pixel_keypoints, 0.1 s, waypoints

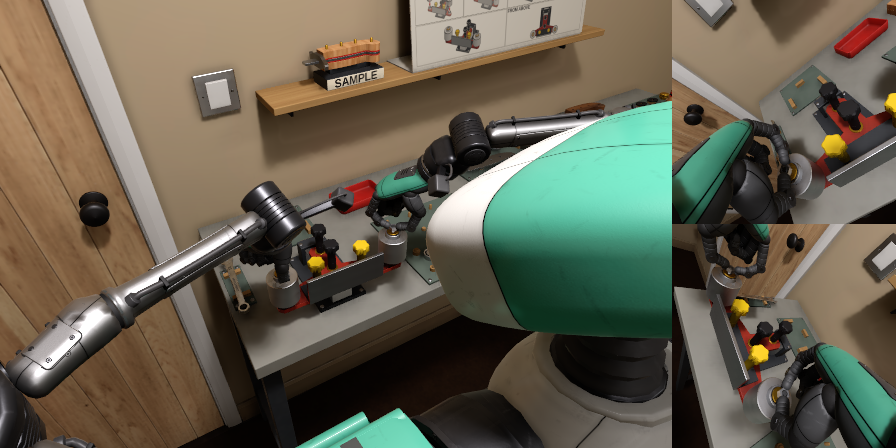R 105 10 776, 4 78 62, -91 -23 34, 1, tips 18 35 106, 19 58 108, 7 43 66, -9 40 59, -21 40 53. L -96 80 702, 6 78 62, 45 53 -72, 1, tips 16 -35 106, 24 -57 108, 6 -44 66, -10 -40 59, -21 -40 54. Base. Camera 627, -5 -79 -62

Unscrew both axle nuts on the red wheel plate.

R559424500562509499549505501t500497500i499502500m500500502r500500501l500500500 L431485500445578498440564503t500503500i503499500m500500502r500500501l500500501 B499500500
